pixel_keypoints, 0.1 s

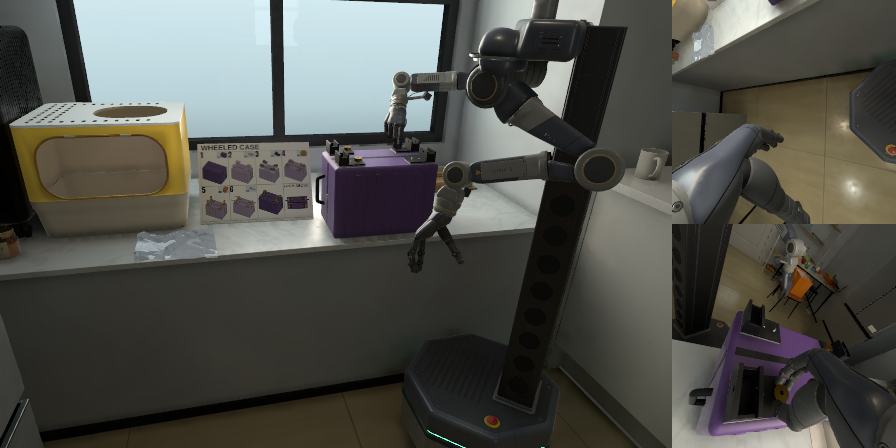R 233 -299 1725, -3 92 40, -23 38 -90, 19, tips 15 31 124, 24 64 125, 6 65 125, -10 40 63, -21 39 56. L 266 103 1199, 23 97 -5, 81 -21 -55, 96, tips 15 12 123, 21 -106 124, 4 -106 125, -13 -107 122, -28 -104 102. Base. Camera 1392, 3 -91 -41

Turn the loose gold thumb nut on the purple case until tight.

R563331500562379495560381504t502518494i498490497m500491496r500500498l501500499 L590491500
